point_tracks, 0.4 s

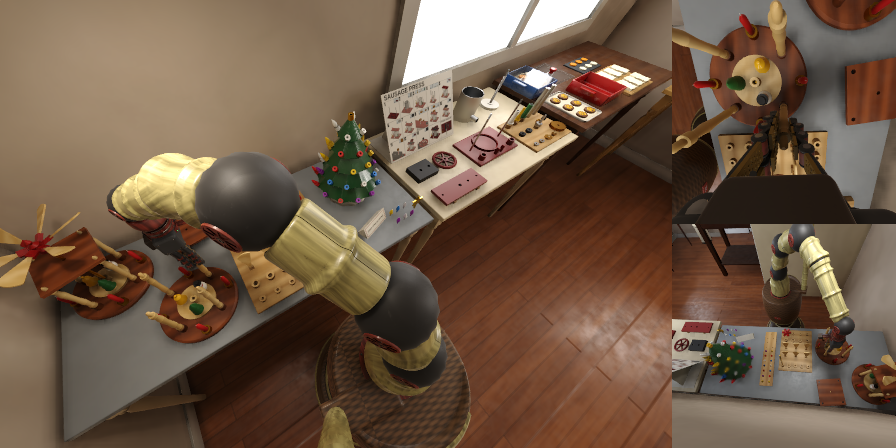R -435 107 750, -2 55 83, -54 -71 46, 15. Base. Camera 1589, 1 -54 -84
0: (171.6, 238.3, 0.650)
1: (194.2, 262.6, 0.741)
2: (191.0, 253.6, 0.758)
base: (0.000, 0.000, 0.000)

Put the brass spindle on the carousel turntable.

0: (171.6, 238.4, 0.650)
1: (195.3, 265.7, 0.736)
2: (190.0, 250.6, 0.763)
